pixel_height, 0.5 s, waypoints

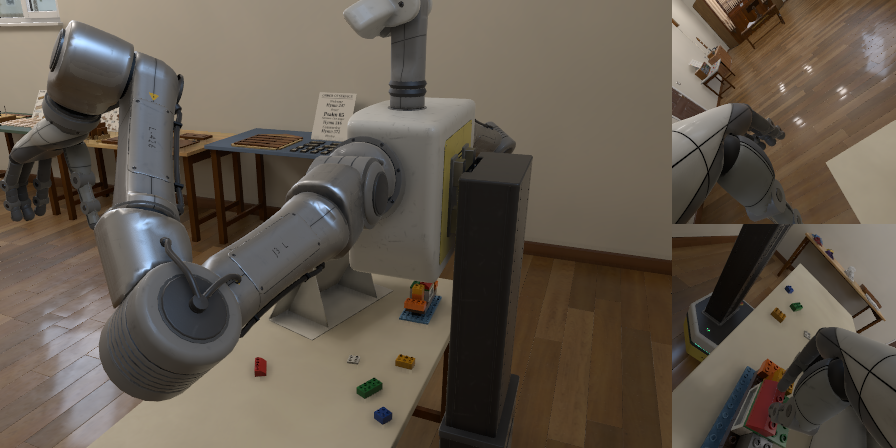R 281 785 1658, -10 99 3, -44 -1 -90, 7, tips 16 34 134, 17 67 136, 7 47 80, -11 43 71. L -378 249 740, 0 100 0, 92 0 -40, 104, tips 9 10 133, 25 -112 135, 6 -113 135, -11 -113 131. Base. Camera 917, -1 34 94, 100 2 0

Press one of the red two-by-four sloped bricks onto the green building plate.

R427278114501500500501t500500501i499501500m500500500r500500499 L064213667500500500500 B500500500
